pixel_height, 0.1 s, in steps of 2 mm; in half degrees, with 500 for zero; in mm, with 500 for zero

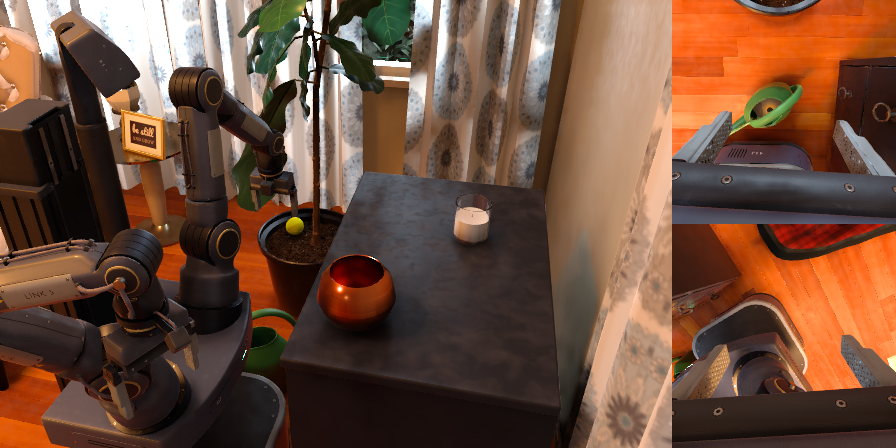R -269 683 635, 0 100 0, -63 0 -78, 110. L -179 884 1471, 3 99 13, 95 1 -32, 100. Camera 1494, -1 54 84, 100 1 0

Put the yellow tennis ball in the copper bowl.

R159383406500500500500 L283208291509496496497
